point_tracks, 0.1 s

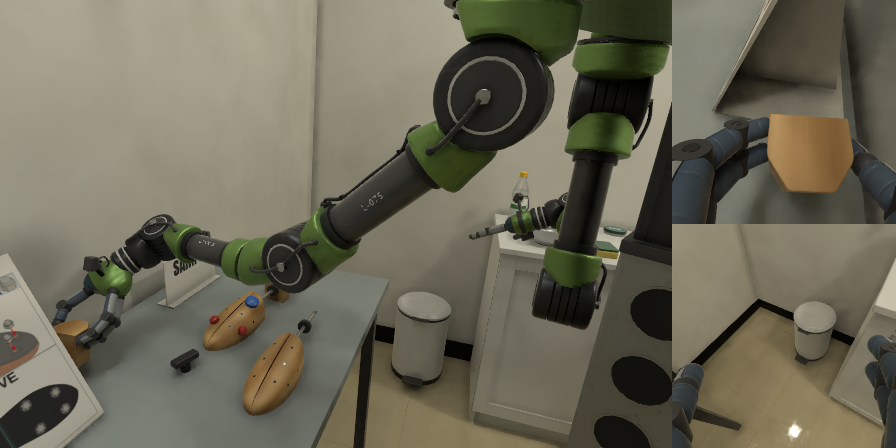R 467 31 1226, -29 28 91, 95 -5 32, 126, tips 0 -75 146, 12 74 147, -12 74 147. L -467 204 762, -20 82 -53, -98 -11 18, 51, tips 0 52 145, 12 -17 147, -12 -17 147. Base. Camera 543, 5 -95 -32
0: (523.8, 221.6, 1.116)
1: (473.9, 235.0, 1.202)
2: (515.3, 231.9, 1.249)
3: (0.000, -0.075, 0.146)
4: (0.012, 0.074, 0.147)
5: (-0.012, 0.074, 0.147)
10: (109.7, 276.5, 0.826)
11: (61.1, 332.3, 0.769)
12: (95.0, 338.7, 0.756)
13: (0.000, 0.052, 0.145)
14: (0.012, -0.017, 0.147)
15: (-0.012, -0.017, 0.147)
base: (0.000, 0.000, 0.000)

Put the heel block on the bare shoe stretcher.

0: (523.8, 221.6, 1.116)
1: (474.0, 235.0, 1.202)
2: (515.3, 232.0, 1.249)
10: (117.5, 274.2, 0.833)
11: (72.7, 329.6, 0.773)
12: (99.8, 334.8, 0.763)
13: (0.000, 0.014, 0.139)
14: (0.012, 0.011, 0.134)
15: (-0.012, 0.011, 0.134)
